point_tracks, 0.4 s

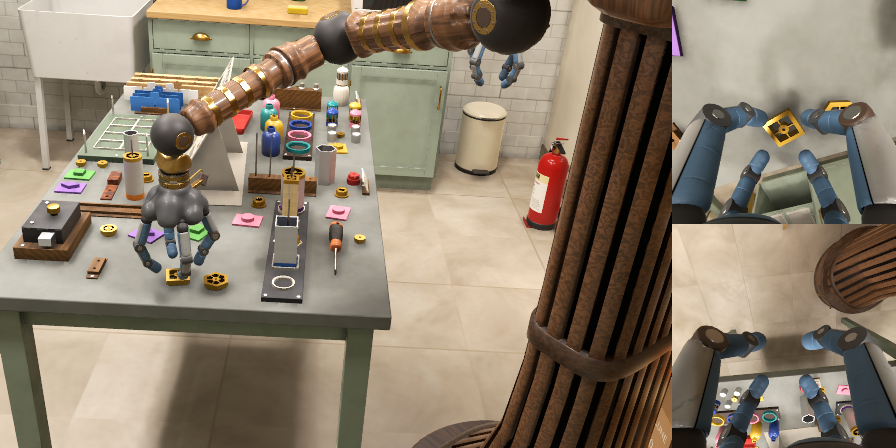R 412 -388 1955, -6 88 48, -78 25 -57, 69, tips 0 -45 179, 44 0 179, 0 44 179, -44 0 179. L -330 77 1542, -7 87 48, 91 -14 39, 66, tips 0 43 179, 42 0 178, 0 -43 179, -43 0 179. Base. Camera 872, 6 -88 -48
0: (498.7, 30.4, 1.898)
1: (502.0, 73.6, 1.980)
2: (479.7, 78.3, 1.929)
3: (0.000, -0.045, 0.179)
4: (0.044, 0.000, 0.179)
5: (0.000, 0.044, 0.179)
6: (-0.044, 0.000, 0.179)
10: (174.5, 209.2, 1.484)
11: (196.9, 256.7, 1.559)
12: (155.8, 263.5, 1.525)
13: (0.000, 0.043, 0.179)
14: (0.042, 0.000, 0.178)
15: (0.000, -0.043, 0.179)
16: (-0.043, 0.000, 0.179)
base: (0.000, 0.000, 0.000)

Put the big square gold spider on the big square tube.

0: (498.6, 30.4, 1.898)
1: (501.9, 73.6, 1.980)
2: (479.7, 78.3, 1.929)
3: (0.000, -0.044, 0.179)
5: (0.000, 0.045, 0.179)
6: (-0.045, 0.000, 0.179)
10: (175.0, 217.8, 1.493)
11: (195.6, 264.9, 1.566)
12: (158.1, 271.3, 1.536)
13: (0.000, 0.040, 0.179)
14: (0.040, 0.000, 0.179)
15: (0.000, -0.040, 0.179)
16: (-0.040, 0.000, 0.179)
